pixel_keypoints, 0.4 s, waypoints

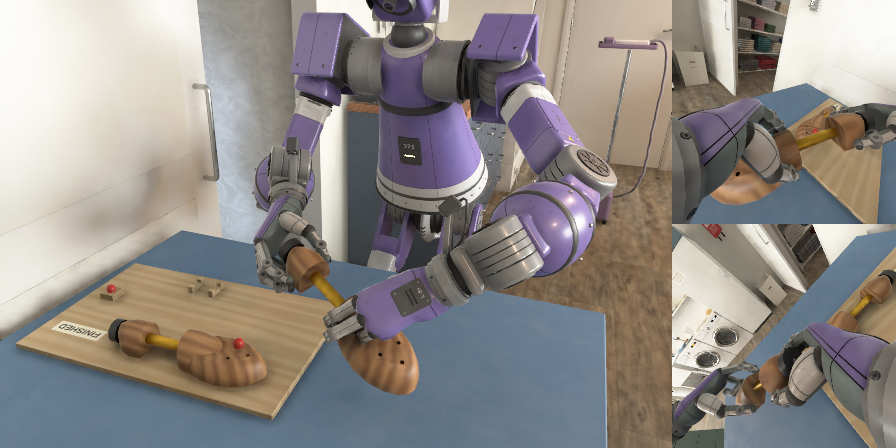R -45 65 804, 61 60 -52, -79 54 -30, 51, tips 12 14 124, 24 79 126, 7 81 126, -10 43 56. L 24 126 738, -40 39 83, 80 -28 52, 55, tips 14 -10 124, 22 -80 125, 6 -82 126, -10 -43 55. Base. Camera 559, -1 -91 -41

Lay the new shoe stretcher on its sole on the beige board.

R425492500489542501448585500t499498500i500503500m500503500r500499500 L561598499534624494498649504t507443478i498532490m500527492r500500500
